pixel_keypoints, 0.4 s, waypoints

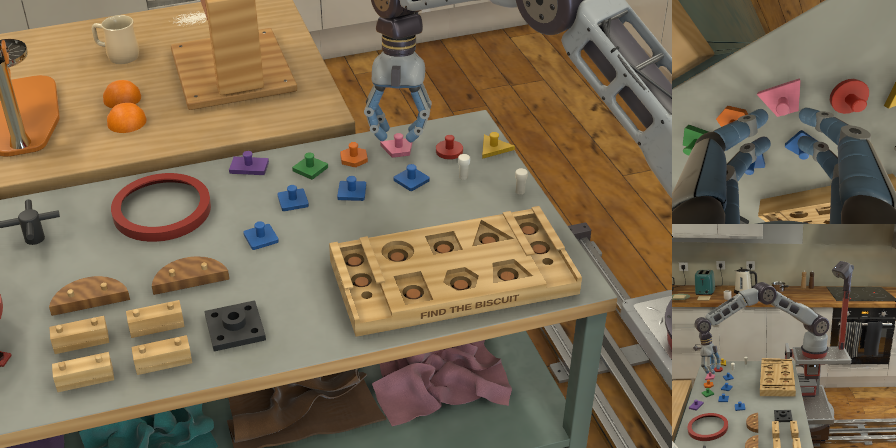R 112 -171 1922, 2 88 48, 99 6 -14, 34, tips 18 -25 147, 18 25 147, -18 24 146, -18 -25 147. Base. Camera 1126, -5 -78 -62

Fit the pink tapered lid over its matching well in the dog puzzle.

R560282508550375507569376508t500509500i500490500m500491501r500508500
